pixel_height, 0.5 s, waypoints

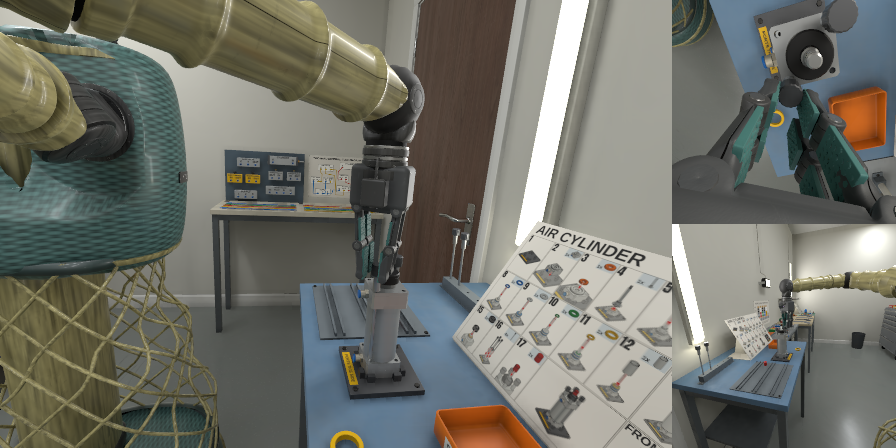R 69 159 435, 0 100 0, 92 0 -39, 20. Base. Camera 376, 1 22 97, 100 -6 0

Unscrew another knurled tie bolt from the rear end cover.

R386263218500385500492 B500500500
